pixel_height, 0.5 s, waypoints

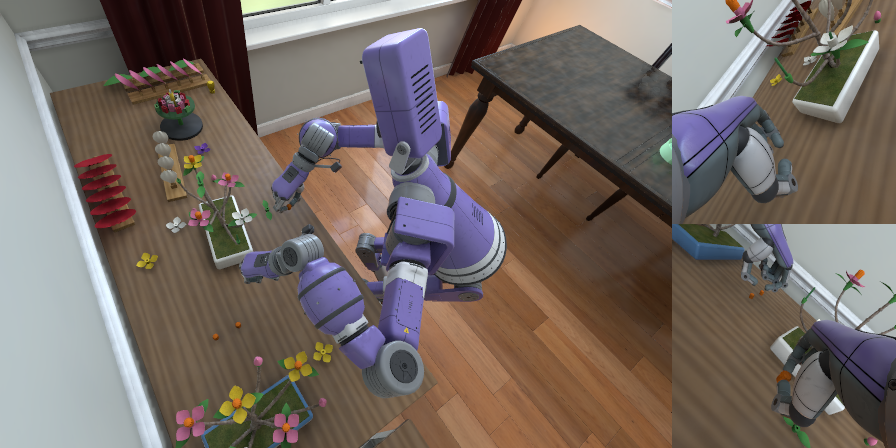R -55 812 594, -6 100 -6, -70 -8 -71, 3, tips 18 34 106, 18 60 108, 6 44 64, -10 42 57. L -104 822 377, 0 100 0, 99 0 -16, 9, tips 17 -30 106, 18 -64 107, 7 -43 74, -10 -41 66. Base. Camera 923, 9 83 56, 99 -11 0

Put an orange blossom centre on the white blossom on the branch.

R252206166499537501497t500502499i500498499m500500503r500499502 L261276101500500500501t500500500i500500501m500500499r500500500 B500500500
